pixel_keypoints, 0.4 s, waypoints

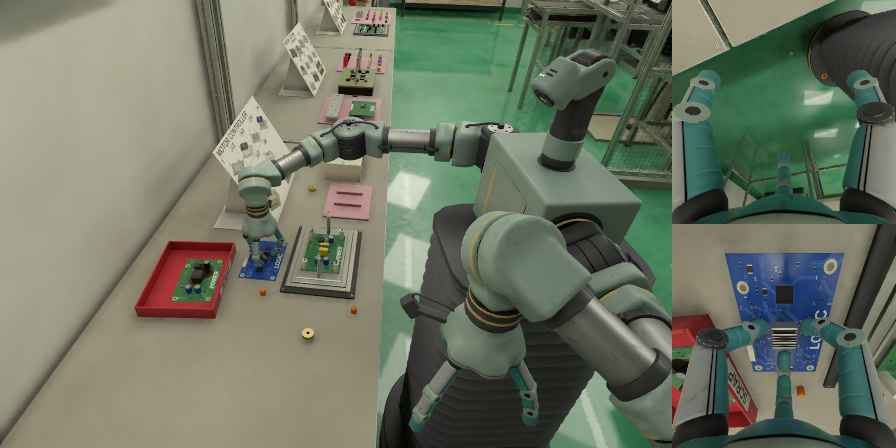R -205 87 1203, -2 79 61, 80 38 -47, 42, tips 0 -29 146, 25 15 147, -25 15 146. L 169 216 564, -1 79 61, -5 -61 79, 142, tips 0 82 147, 71 -41 147, -71 -41 147. Base. Camera 823, 1 -79 -61

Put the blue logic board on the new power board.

R423494500420539498434551502t500504499i493496498m506497499 L647655501611667501647837501 B500500499
